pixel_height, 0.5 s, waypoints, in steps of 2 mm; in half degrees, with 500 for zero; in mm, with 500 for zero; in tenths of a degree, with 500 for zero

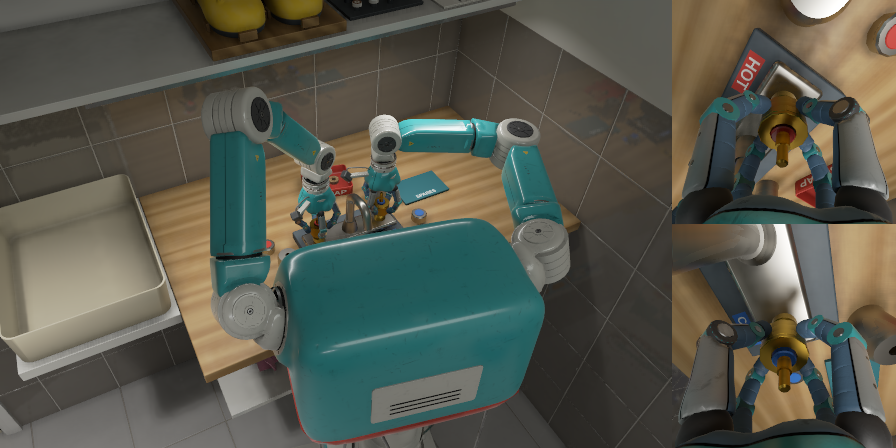R 108 958 1033, 1 100 1, 60 -1 80, 35, tips 0 -24 123, 24 0 123, 0 25 123, -24 0 123. L -46 960 959, 1 100 -1, -96 1 -27, 35, tips 0 24 123, 25 0 123, 0 -25 123, -24 0 123. Base. Camera 1857, 0 70 71, 100 0 0

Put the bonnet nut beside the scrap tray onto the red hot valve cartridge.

R380206446500500500485t500516492i476504488m498478490r522504490 L317228445500500500485t500484493i476500489m500524488r522500489 B500500500
